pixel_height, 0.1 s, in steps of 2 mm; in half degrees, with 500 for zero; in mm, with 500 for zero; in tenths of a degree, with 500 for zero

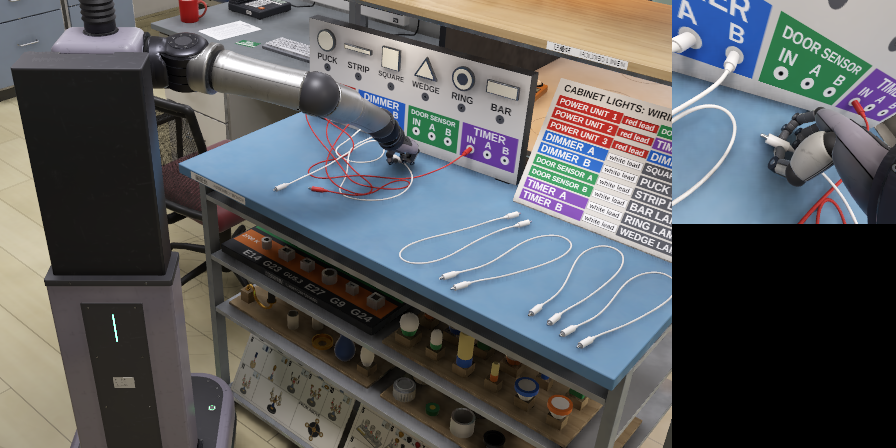R 169 937 1828, -14 93 34, 92 0 39, 1, tips 14 29 90, 18 47 92, 5 37 57, -8 34 52. Base. Camera 1796, 1 52 85, 100 -1 0

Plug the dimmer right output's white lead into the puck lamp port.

R389148446500500500499t502508496i499491496m500500497r500500498 B500500500
